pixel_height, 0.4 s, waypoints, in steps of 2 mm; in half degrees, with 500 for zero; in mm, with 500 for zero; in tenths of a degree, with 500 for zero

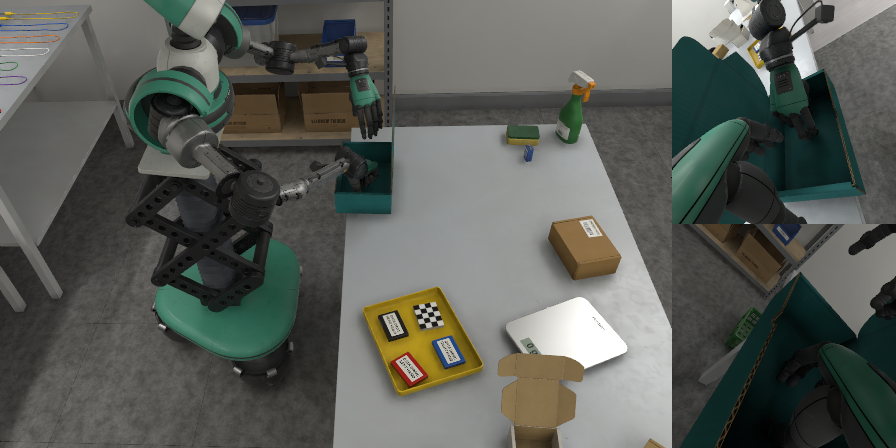R 8 1149 1318, 14 99 0, 15 -2 99, 43, tips 15 20 124, 23 77 125, 6 80 125, -10 40 66, -22 39 60. L 13 1022 1471, 0 100 1, -25 -1 97, 96, tips 15 12 123, 21 -106 124, 4 -107 125, -12 -103 122, -29 -99 105. Base. Camera 1917, -4 70 72, 100 6 0

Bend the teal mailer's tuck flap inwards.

R361195377499500501505t502493501i501498501m500499500r500500499l500500500 L359117459499454499478t500484501i500518501m500515500r500512500l502505502 B500499500
